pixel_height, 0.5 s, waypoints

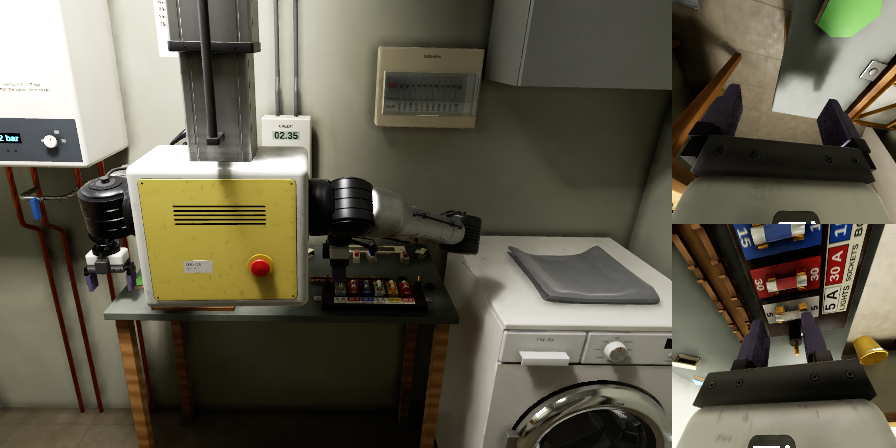R 22 630 1181, 0 100 0, 2 0 -100, 41. L -612 643 1120, 0 100 0, 100 0 6, 94. Base. Camera 698, 1 37 93, 100 -2 0

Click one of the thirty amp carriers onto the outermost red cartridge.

R352247072500507500498 L112283055 B500500500
